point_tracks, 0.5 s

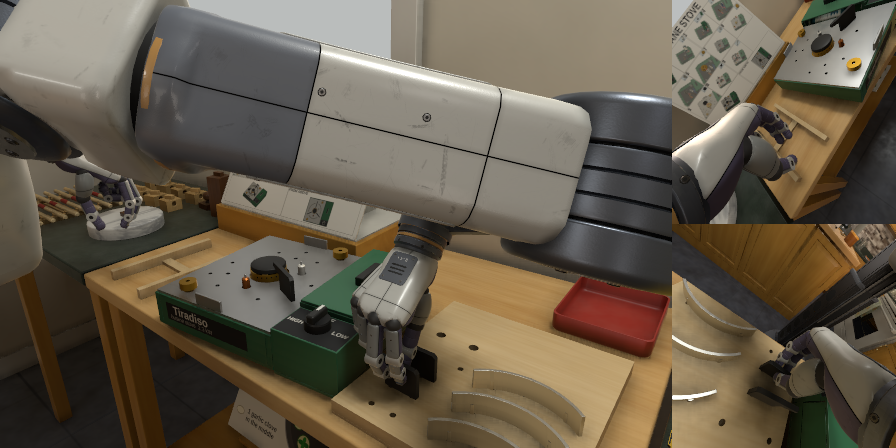R 74 171 561, 2 95 32, -66 25 -70, 2, tips 15 38 124, 24 55 125, 6 54 125, -9 40 63, -21 39 57. L -396 -5 835, 3 94 33, -93 15 -32, 24, tips 15 -28 124, 24 -67 125, 6 -67 125, -10 -40 66, -22 -39 60. Base. Camera 1186, -3 -94 -34
0: (400.4, 274.5, 0.522)
1: (402.6, 362.1, 0.568)
2: (392.2, 370.7, 0.553)
3: (0.015, 0.038, 0.124)
4: (0.024, 0.055, 0.125)
5: (0.006, 0.054, 0.125)
6: (-0.009, 0.040, 0.063)
7: (-0.021, 0.039, 0.057)
10: (97.7, 153.0, 0.795)
11: (97.6, 221.9, 0.828)
12: (124.7, 218.3, 0.842)
13: (0.015, -0.028, 0.124)
14: (0.024, -0.067, 0.125)
15: (0.006, -0.067, 0.125)
16: (-0.010, -0.040, 0.066)
17: (-0.022, -0.039, 0.060)
base: (0.000, 0.000, 0.000)

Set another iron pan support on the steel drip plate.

0: (400.8, 240.8, 0.508)
1: (402.6, 333.7, 0.554)
2: (392.8, 341.0, 0.540)
3: (0.017, 0.057, 0.117)
4: (0.022, 0.046, 0.121)
5: (0.005, 0.044, 0.120)
6: (-0.010, 0.040, 0.058)
7: (-0.021, 0.040, 0.053)
10: (97.6, 152.9, 0.795)
11: (97.4, 221.9, 0.828)
12: (124.5, 218.3, 0.842)
13: (0.016, -0.027, 0.124)
15: (0.006, -0.066, 0.126)
17: (-0.021, -0.039, 0.060)
